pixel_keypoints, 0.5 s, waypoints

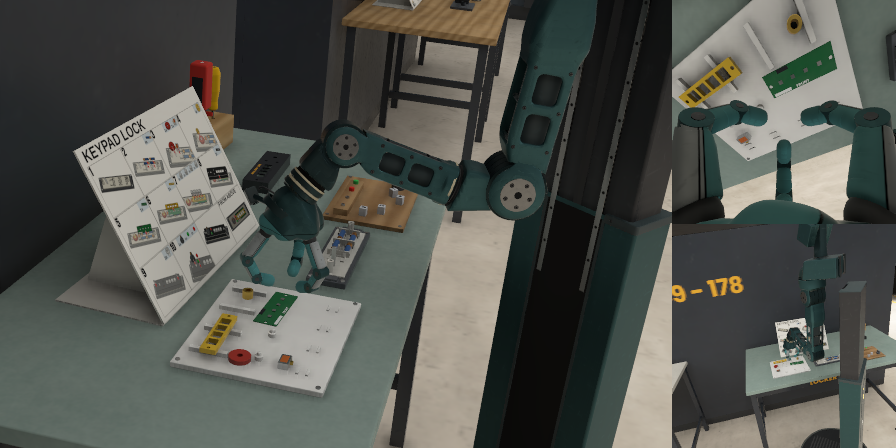R -76 94 1416, -9 91 40, 95 -4 30, 42, tips 0 -29 136, 26 15 137, -25 15 137. Base. Camera 744, 9 -91 -40

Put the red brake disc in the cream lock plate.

R410568434388682431423671439t500500500i499500500m500500500 B500500500
